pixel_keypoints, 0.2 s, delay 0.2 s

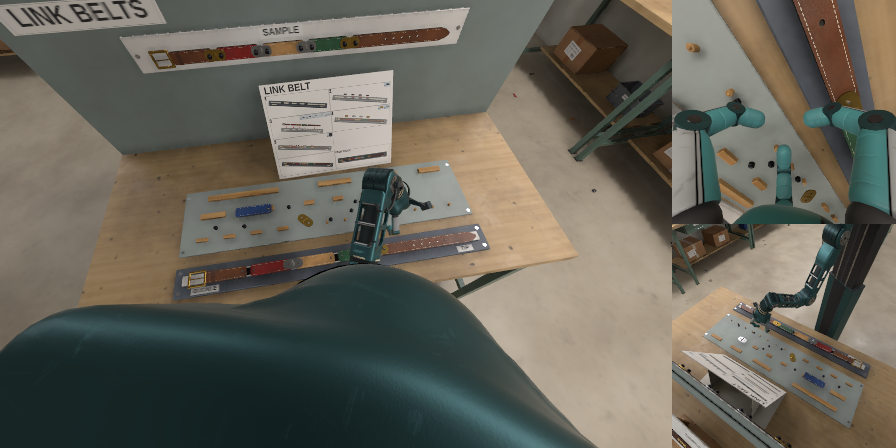R 155 -11 792, 1 52 85, -77 55 -33, 48, tips 0 -32 136, 28 16 137, -28 16 137. Base. Head 19 62. Camera 743, 0 -46 -89

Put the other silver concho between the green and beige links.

R563418560562446555548462559t500500500i499500500m500500500 B500500500 E499500
